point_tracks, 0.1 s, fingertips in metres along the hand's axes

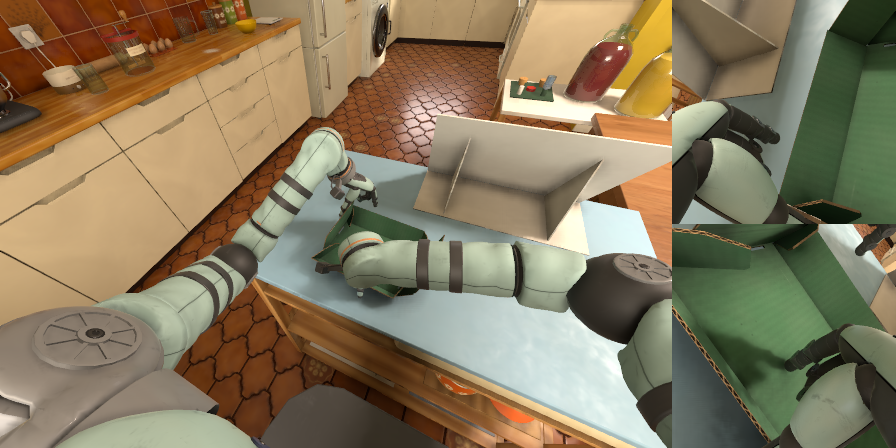R 70 121 585, 2 73 68, 34 -64 69, 58, tips 13 -10 103, 13 84 105, 5 37 63. L 59 -40 645, -5 69 72, -92 25 -31, 59, tips 14 9 104, 12 -89 104, 5 -37 62. Base. Camera 544, -7 -65 -76
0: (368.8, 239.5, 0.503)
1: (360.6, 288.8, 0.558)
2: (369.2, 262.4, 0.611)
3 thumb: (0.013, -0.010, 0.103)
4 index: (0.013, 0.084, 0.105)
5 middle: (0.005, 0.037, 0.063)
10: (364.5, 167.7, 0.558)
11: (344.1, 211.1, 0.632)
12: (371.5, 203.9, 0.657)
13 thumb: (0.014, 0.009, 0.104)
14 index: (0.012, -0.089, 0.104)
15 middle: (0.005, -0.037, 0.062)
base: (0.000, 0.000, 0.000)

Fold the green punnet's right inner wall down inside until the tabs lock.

0: (370.0, 242.8, 0.517)
1: (362.4, 290.1, 0.570)
2: (368.2, 269.5, 0.616)
4 index: (0.017, 0.074, 0.108)
5 middle: (0.005, 0.037, 0.062)
10: (366.0, 166.1, 0.581)
11: (341.5, 208.8, 0.643)
12: (366.8, 203.7, 0.677)
13 thumb: (0.016, 0.009, 0.103)
15 middle: (0.005, -0.037, 0.063)
